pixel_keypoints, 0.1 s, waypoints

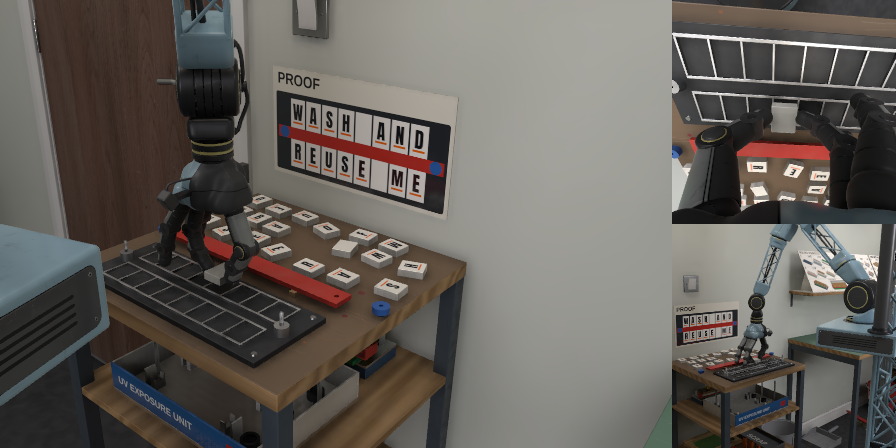R -180 65 1031, -2 92 40, -79 -26 56, 30, tips 0 -28 175, 30 94 176, 0 26 177, -30 95 177. Base. Camera 524, 2 -92 -40

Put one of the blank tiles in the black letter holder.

R379455500392568504375558497t500513495i500500500m500480492r500501499 B500500500
